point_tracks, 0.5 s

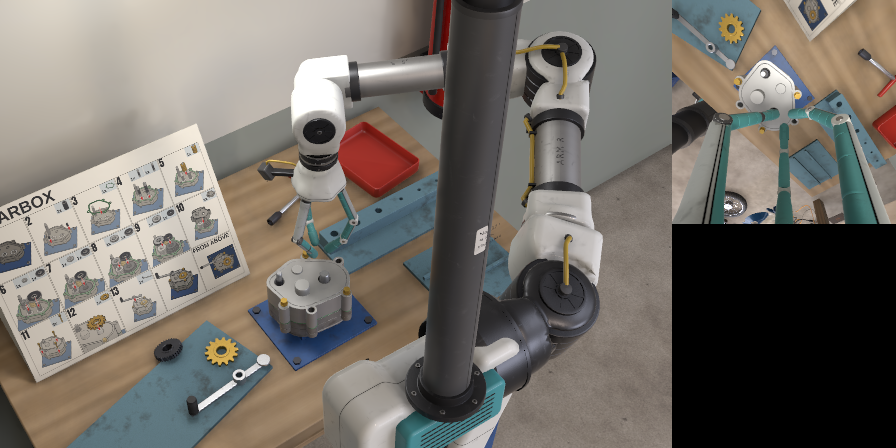R -28 38 1559, -1 67 74, 56 -61 56, 16, tips 0 -15 199, 12 7 199, -12 7 199. Base. Camera 1342, 1 -68 -74
0: (317.8, 195.9, 1.470)
1: (312.1, 252.2, 1.549)
2: (324.3, 239.0, 1.569)
3: (0.000, -0.015, 0.199)
4: (0.012, 0.007, 0.199)
5: (-0.012, 0.007, 0.199)
base: (0.000, 0.000, 0.000)

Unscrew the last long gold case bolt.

0: (328.5, 204.6, 1.458)
1: (318.5, 251.3, 1.551)
2: (338.2, 257.5, 1.542)
5: (-0.013, 0.007, 0.199)
